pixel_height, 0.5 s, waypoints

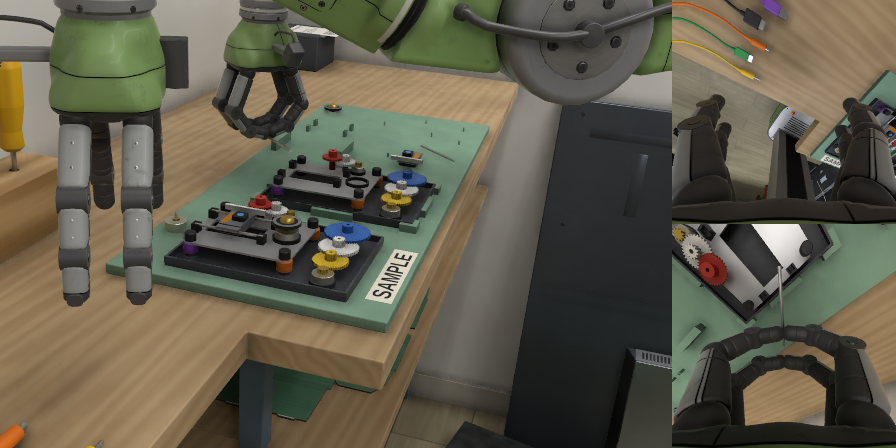R -81 312 993, -1 100 0, -83 0 -55, 0, tips 18 -7 131, 18 6 131, -18 6 130, -18 -6 131. L -136 232 498, 0 100 0, -15 0 99, 126, tips 18 74 147, 18 -74 147, -18 -74 147, -18 74 147. Base. Camera 374, 2 40 92, 100 -6 0

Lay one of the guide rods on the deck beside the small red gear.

R277139062500459499500t500503498i500493496m500494497r500505497 L119231143 B500500500
